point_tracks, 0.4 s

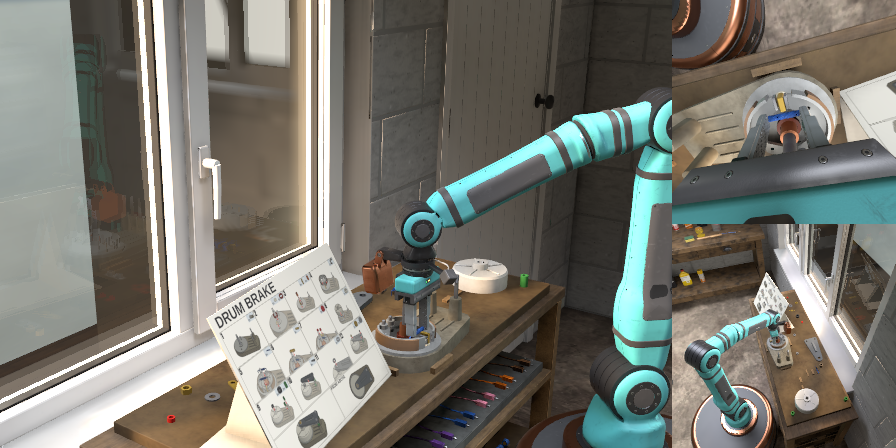R 172 215 1801, 2 96 29, -57 25 -78, 43. Base. Camera 1564, 1 -95 -31
0: (416.9, 271.5, 1.766)
1: (424.1, 320.1, 1.826)
2: (409.2, 330.4, 1.777)
base: (0.000, 0.000, 0.000)

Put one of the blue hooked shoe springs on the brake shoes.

0: (416.8, 272.9, 1.768)
1: (422.9, 322.3, 1.823)
2: (410.3, 330.9, 1.782)
